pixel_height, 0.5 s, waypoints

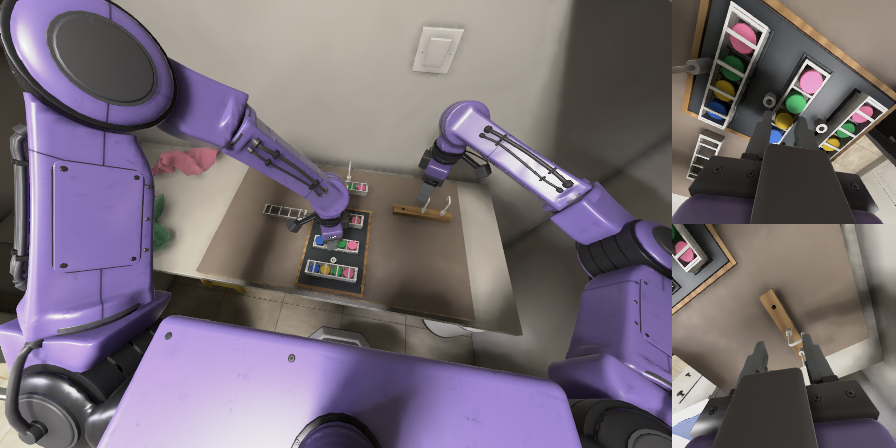R 254 489 405, 0 100 0, 50 0 87, 51. L -15 573 292, 0 100 0, 18 0 -98, 34. Base. Head 9 59. Camera 629, 0 86 51, 100 0 0

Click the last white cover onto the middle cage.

R426189141500500500500 L304217081500521500524 B500500500 E500500
